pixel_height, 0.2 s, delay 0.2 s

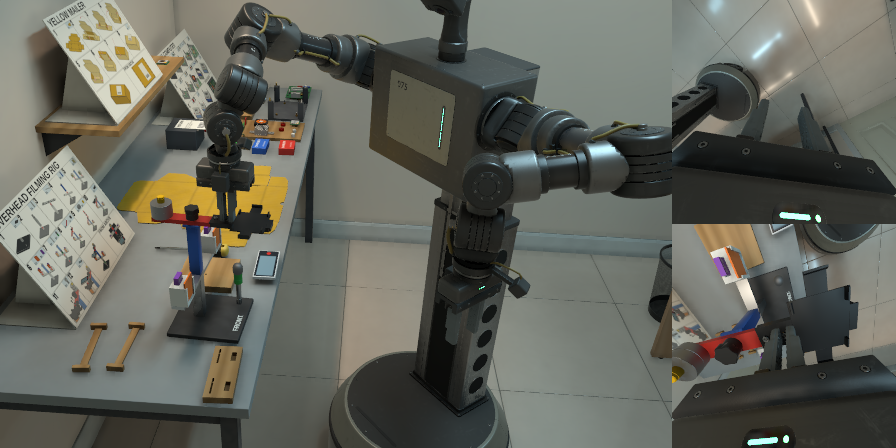R -206 715 1255, 0 100 0, 99 0 -15, 8. L 247 745 926, 0 100 0, -79 0 -62, 42. Base. Camera 1002, 2 50 86, 100 -4 0

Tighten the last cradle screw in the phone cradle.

R226214287500593500492 L461330257 B500500500
